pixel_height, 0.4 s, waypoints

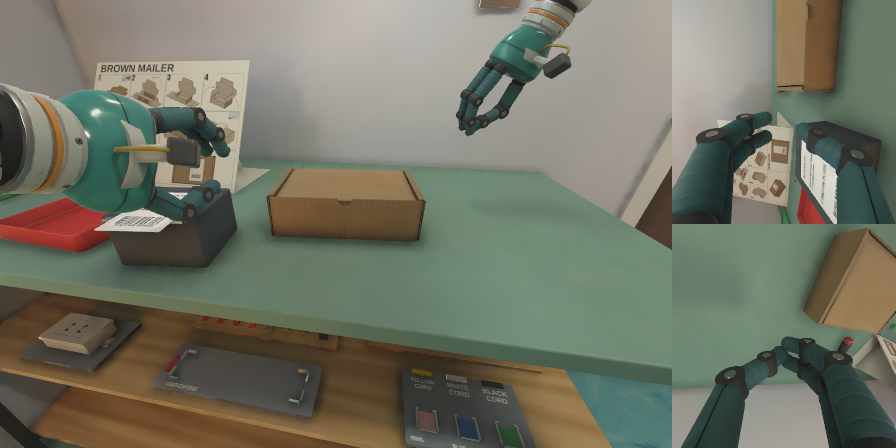R 244 67 506, -38 91 18, -90 -31 -30, 0, tips 0 -4 145, 12 5 146, -12 4 147. L -149 89 308, 22 35 91, -8 94 -35, 26, tips 0 22 145, 12 -21 147, -12 -21 147. Base. Head -7 28. Camera 221, 0 47 88, 100 0 0

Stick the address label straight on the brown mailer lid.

R471124153500500500501t500503499i500498499m500498499 L209167132500500500501t500500500i500500500m500500500 B460499601
